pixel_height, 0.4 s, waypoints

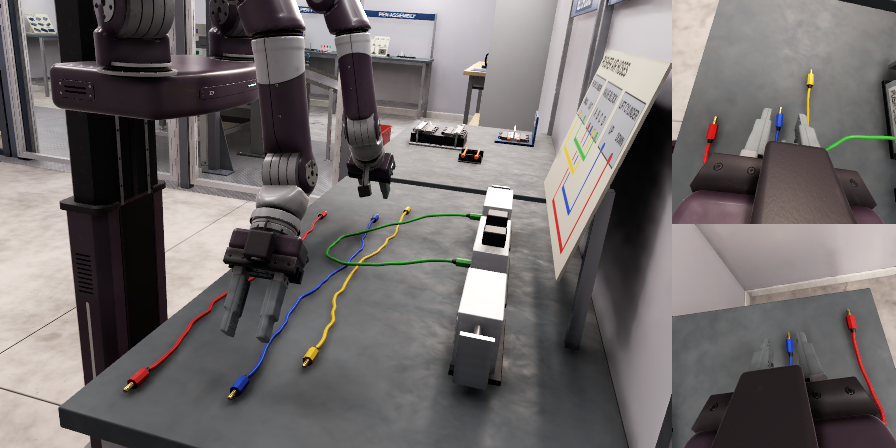R -89 366 623, -16 72 -67, -97 1 25, 36. L 116 366 1274, 23 74 64, 94 1 -35, 36. Base. Camera 449, 2 34 94, 100 -6 0

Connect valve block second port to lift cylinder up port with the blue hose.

R243374017500508500500 L373214019500495500500 B500500500
